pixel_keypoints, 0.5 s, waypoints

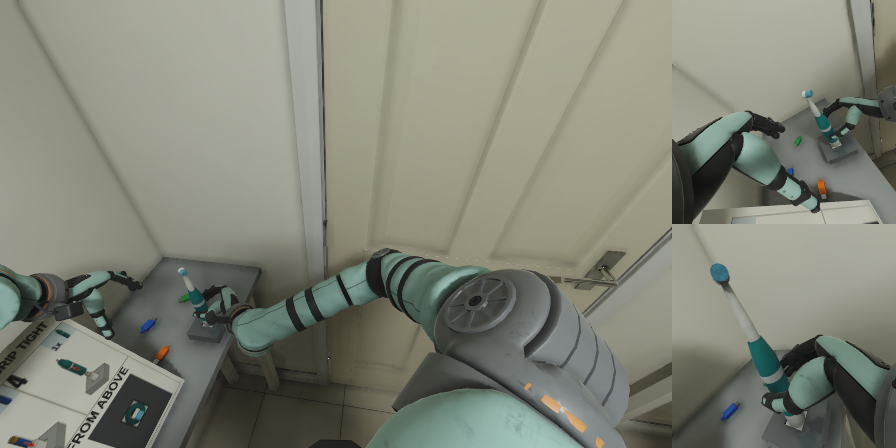R -322 194 659, -92 28 26, 2 -64 76, 34, tips 13 16 104, 18 63 105, 3 63 105. L -391 154 503, 16 74 65, 12 64 -76, 81, tips 13 10 103, 20 -89 104, 5 -89 105. Base. Camera 677, 1 -77 -64

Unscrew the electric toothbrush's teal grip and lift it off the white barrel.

R380647396354630509374611485t500501500m500500500 L235562498272663498298590498t500500500m500500500 B500500500
